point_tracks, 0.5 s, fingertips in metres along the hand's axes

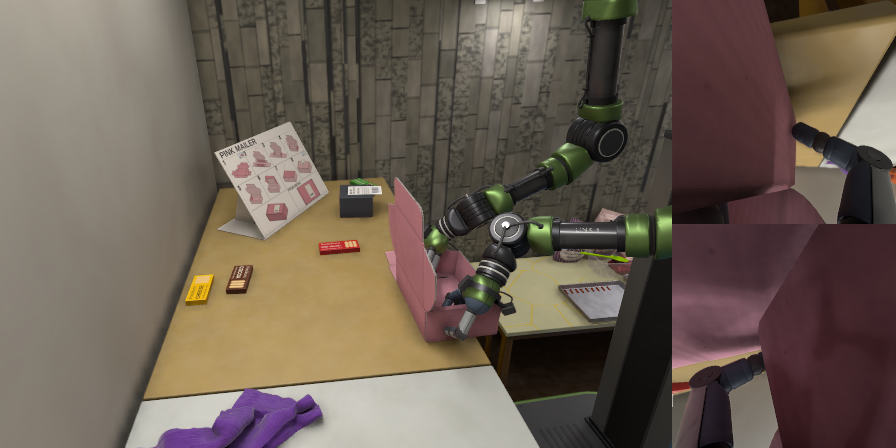R 184 135 1158, -59 80 -9, 38 18 -90, 0, tips 0 -8 128, 12 6 129, -12 6 129. L 226 219 946, -49 74 46, -16 44 -88, 14, tips 0 16 128, 12 -15 129, -12 -14 129. Base. Camera 643, -4 -90 -43
0: (434.3, 238.1, 1.169)
1: (405.2, 274.7, 1.167)
2: (409.4, 276.9, 1.149)
3 thumb: (0.000, -0.008, 0.128)
4 index: (0.012, 0.006, 0.129)
5 middle: (-0.012, 0.006, 0.129)
10: (480.3, 289.7, 0.891)
11: (443.8, 333.6, 0.931)
12: (442.9, 323.2, 0.961)
13 thumb: (0.000, 0.016, 0.128)
14 index: (0.012, -0.015, 0.129)
15 middle: (-0.012, -0.014, 0.129)
base: (0.000, 0.000, 0.000)

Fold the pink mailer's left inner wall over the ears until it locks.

0: (434.9, 239.9, 1.172)
1: (405.8, 276.3, 1.170)
2: (410.0, 278.6, 1.152)
3 thumb: (0.000, 0.003, 0.123)
4 index: (0.012, -0.009, 0.116)
5 middle: (-0.012, -0.006, 0.121)
10: (483.1, 293.8, 0.899)
11: (438.5, 332.5, 0.930)
12: (437.8, 323.5, 0.959)
13 thumb: (0.000, 0.017, 0.128)
14 index: (0.012, -0.011, 0.127)
